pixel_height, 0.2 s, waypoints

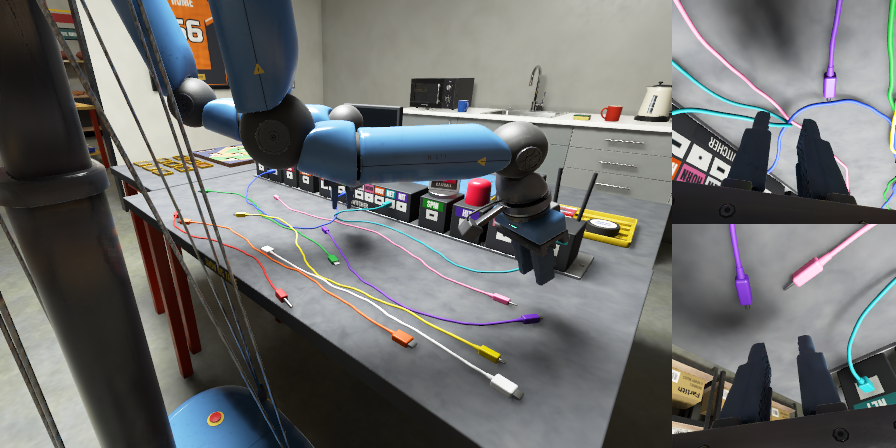R 328 297 502, 39 91 13, -29 -1 96, 25. L 12 295 842, -3 92 40, -100 0 -9, 25. Base. Camera 377, 0 39 92, 100 1 0

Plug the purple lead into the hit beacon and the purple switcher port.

R530284062500510498500 L334208066502482500500 B500500500
